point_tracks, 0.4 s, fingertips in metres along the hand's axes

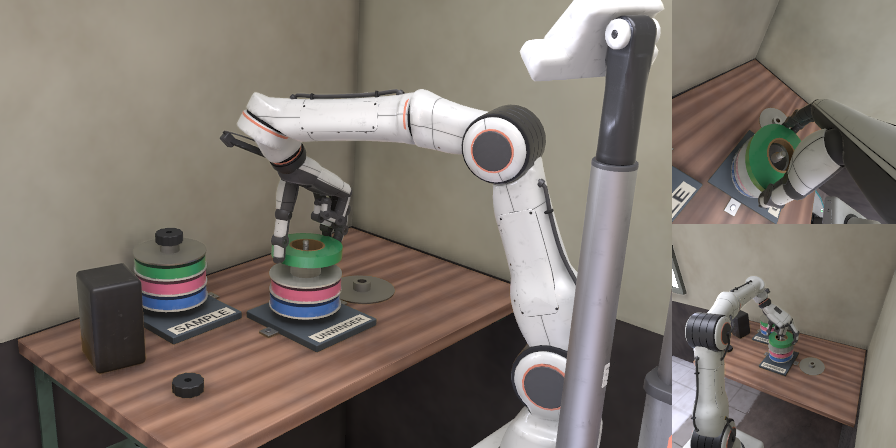R -56 37 1650, -5 95 32, 65 -21 73, 128, tips 21 -7 177, 34 142 178, 9 142 178, -14 60 80, -31 59 72. Base. Camera 757, 2 -94 -34
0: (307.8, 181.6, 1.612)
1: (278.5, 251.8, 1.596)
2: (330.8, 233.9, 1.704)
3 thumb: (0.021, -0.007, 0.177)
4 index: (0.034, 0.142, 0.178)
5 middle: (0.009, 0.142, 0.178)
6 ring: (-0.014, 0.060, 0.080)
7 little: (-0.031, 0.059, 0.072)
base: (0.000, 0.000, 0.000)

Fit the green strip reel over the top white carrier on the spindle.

0: (311.0, 183.3, 1.623)
1: (282.0, 250.7, 1.604)
2: (328.3, 239.4, 1.704)
3 thumb: (0.022, 0.010, 0.179)
4 index: (0.033, 0.133, 0.180)
5 middle: (0.009, 0.133, 0.179)
6 ring: (-0.014, 0.060, 0.079)
7 little: (-0.030, 0.059, 0.072)
